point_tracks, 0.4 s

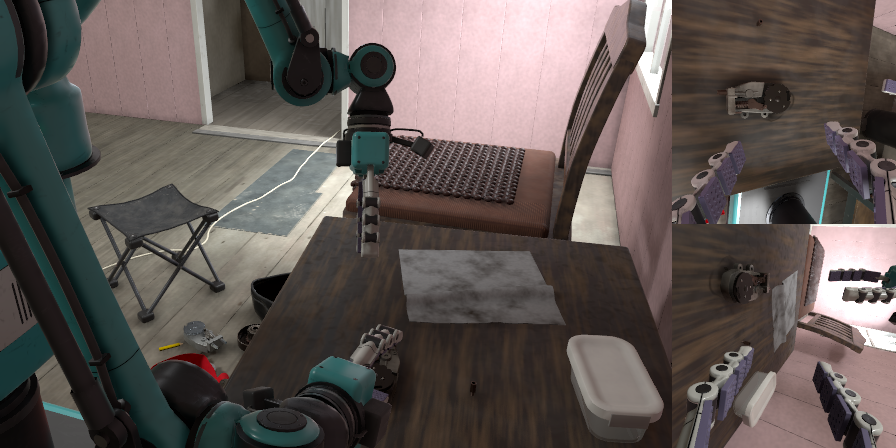R 51 164 717, 38 -7 92, 20 -97 -15, 65. L 45 32 925, -1 100 2, 4 2 -100, 83. Camera 1117, 0 -90 -45
0: (341.4, 403.2, 0.606)
1: (372.7, 402.7, 0.723)
2: (388.3, 332.6, 0.710)
10: (367.4, 162.7, 0.923)
11: (369.3, 247.0, 0.874)
12: (363.3, 243.2, 0.977)

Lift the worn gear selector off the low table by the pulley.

0: (342.6, 401.2, 0.611)
1: (375.4, 402.0, 0.727)
2: (387.0, 331.2, 0.716)
10: (382.2, 216.9, 0.853)
11: (360.3, 310.5, 0.853)
12: (387.0, 284.1, 0.936)
